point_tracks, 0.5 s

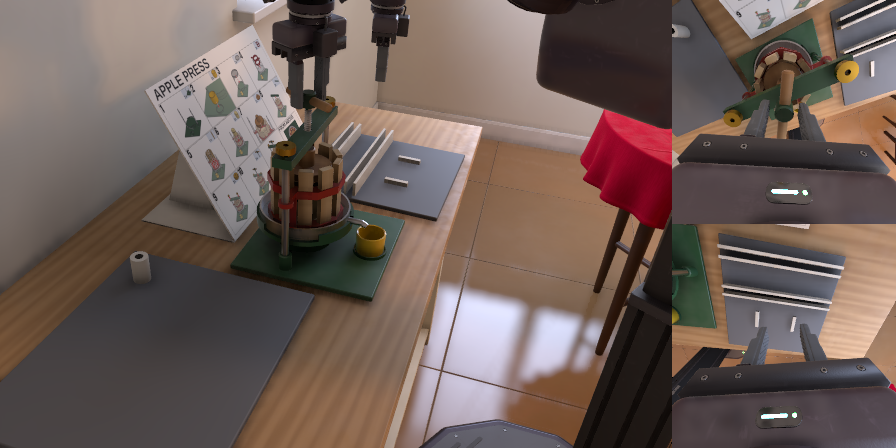R 93 -312 1293, -5 84 55, 12 -54 83, 42. L -43 -202 1004, -5 83 55, 73 -35 59, 38. Base. Camera 663, 5 -84 -55
0: (385.9, 10.1, 1.228)
1: (379.6, 75.3, 1.267)
2: (381.3, 65.0, 1.319)
10: (309.3, 19.2, 0.938)
11: (321.1, 91.6, 1.021)
12: (293.5, 100.1, 0.987)
base: (0.000, 0.000, 0.000)

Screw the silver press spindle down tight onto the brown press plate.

0: (385.7, 10.2, 1.227)
1: (379.5, 75.3, 1.267)
2: (381.2, 65.1, 1.319)
10: (309.4, 19.2, 0.938)
11: (315.6, 93.3, 1.014)
12: (299.4, 98.3, 0.994)
